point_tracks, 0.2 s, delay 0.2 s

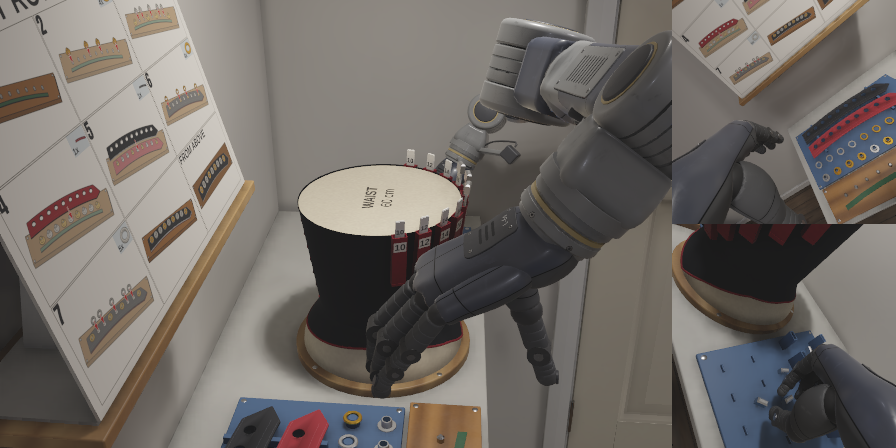R 186 22 1413, 5 89 46, -88 25 -39, 5, tips 15 32 124, 16 61 125, 7 44 75, -10 40 66, -22 39 60. L 96 106 577, 5 89 46, 99 2 -15, 96, tips 15 12 123, 21 -106 124, 4 -106 125, -13 -107 122, -28 -104 102. Base. Camera 728, -5 -89 -46
0: (437.8, 174.7, 1.358)
1: (442.8, 233.3, 1.418)
2: (431.2, 236.8, 1.408)
3: (0.015, 0.032, 0.124)
4: (0.016, 0.061, 0.125)
5: (0.007, 0.044, 0.075)
6: (-0.010, 0.040, 0.066)
7: (-0.022, 0.039, 0.060)
10: (469.2, 222.5, 0.522)
11: (544.5, 369.3, 0.568)
12: (386.4, 361.8, 0.585)
13: (0.015, 0.012, 0.123)
14: (0.021, -0.106, 0.124)
15: (0.004, -0.106, 0.125)
16: (-0.013, -0.107, 0.122)
17: (-0.028, -0.104, 0.102)
base: (0.000, 0.000, 0.000)

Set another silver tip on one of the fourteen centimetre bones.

0: (438.4, 176.2, 1.358)
1: (443.3, 234.5, 1.418)
2: (431.6, 238.2, 1.408)
4: (0.016, 0.062, 0.125)
5: (0.006, 0.044, 0.074)
6: (-0.010, 0.040, 0.067)
7: (-0.021, 0.039, 0.060)
10: (470.4, 222.6, 0.521)
11: (545.5, 369.4, 0.568)
12: (387.3, 361.9, 0.585)
